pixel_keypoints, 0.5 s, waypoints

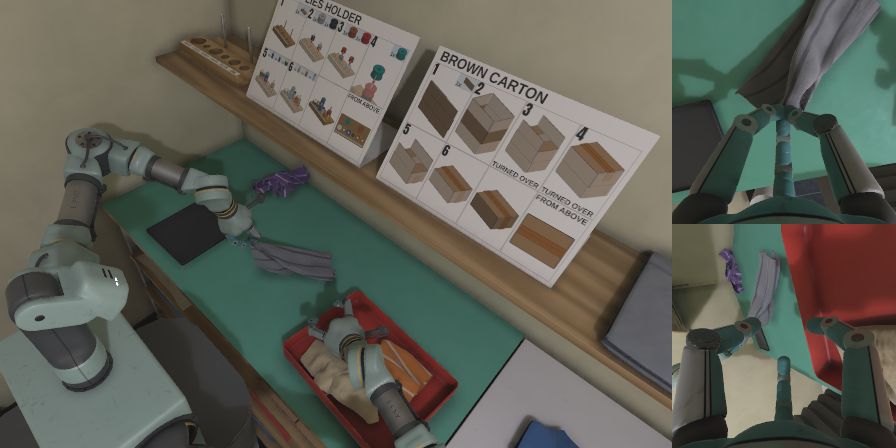R -14 232 1066, -31 -20 93, -42 91 5, 59, tips 0 -38 147, 32 19 147, -32 18 147. L -241 44 1232, 24 53 81, 88 22 -41, 0, tips 0 6 148, 6 -2 148, -8 -6 148. Base. Camera 1043, 6 -70 -71

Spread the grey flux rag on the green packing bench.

R510671500501615500486662500t500500500i500500500m500500500 L390493481416530481395531483t500472480i466519468m536522468 B500500500
